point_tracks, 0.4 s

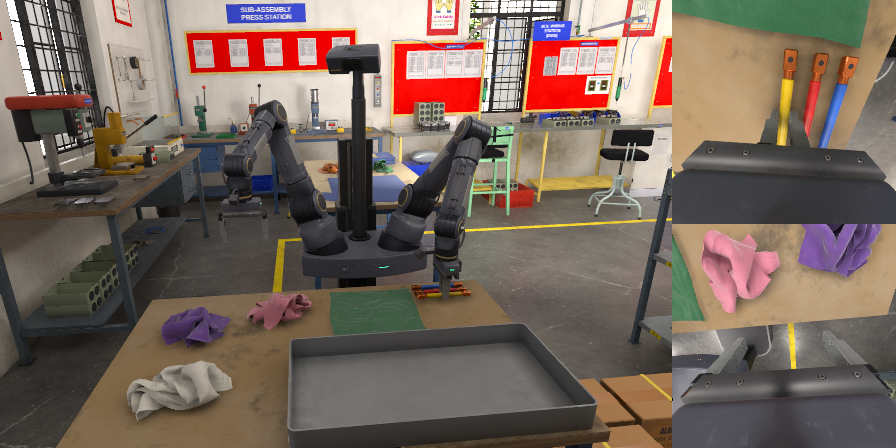R -277 43 1320, 3 95 32, -100 5 -7, 110. L 340 218 1365, 2 95 32, -10 -32 94, 14. Base. Camera 665, -3 -95 -32
0: (240.3, 198.9, 1.282)
1: (265.6, 235.9, 1.325)
2: (222.4, 238.1, 1.316)
10: (445.2, 257.2, 1.326)
11: (441.2, 289.9, 1.381)
12: (444.8, 295.0, 1.349)
base: (0.000, 0.000, 0.000)

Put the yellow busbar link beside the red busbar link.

0: (240.2, 198.9, 1.283)
1: (265.5, 235.8, 1.325)
2: (222.3, 238.1, 1.316)
10: (444.9, 258.7, 1.329)
11: (440.2, 290.1, 1.391)
12: (445.4, 297.5, 1.345)
